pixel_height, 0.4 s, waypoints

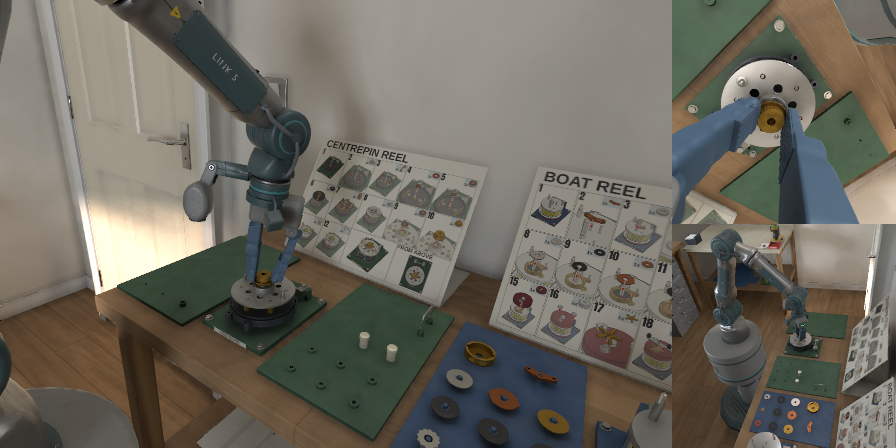R -115 339 601, -14 99 0, -99 -14 -1, 26. Base. Camera 431, 3 37 93, 100 -7 0

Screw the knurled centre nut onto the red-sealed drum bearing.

R260269092499608500497
